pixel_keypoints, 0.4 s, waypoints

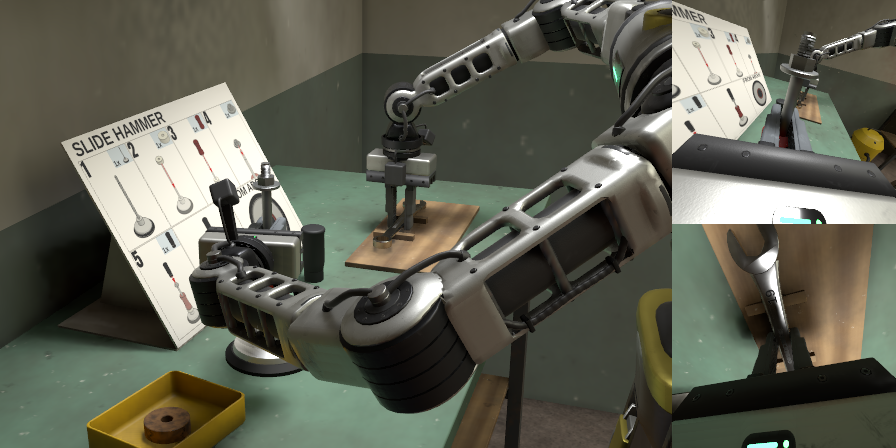R 112 -5 1542, 1 94 34, 93 12 -34, 19. L -81 4 1102, 16 -31 94, 99 5 -15, 12. Base. Camera 546, -1 -94 -34

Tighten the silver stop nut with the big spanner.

R564387498554485497571487499 L411567503443517504427517502
